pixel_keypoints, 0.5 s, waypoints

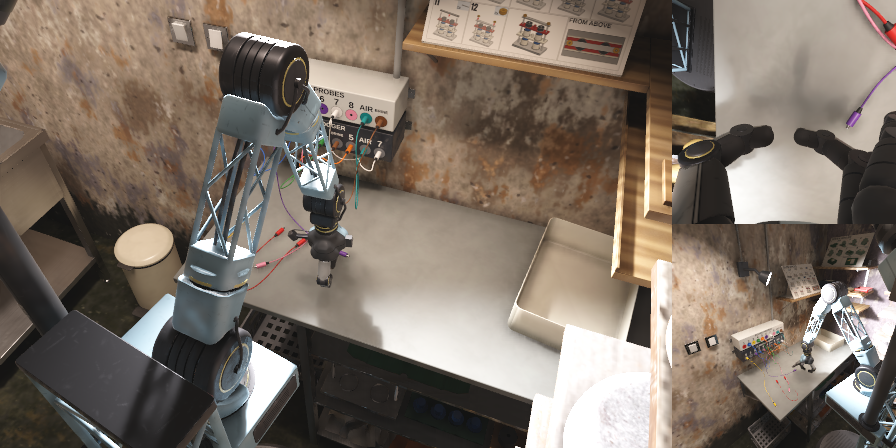R -16 133 1495, 5 71 71, 21 -70 68, 24, tips 0 -25 158, 30 125 157, 0 22 160, -30 123 159. Base. Camera 1239, -2 -70 -72

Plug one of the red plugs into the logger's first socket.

R445494525454543529448531523t500500500i500500500m500500500r500503498 B500500500
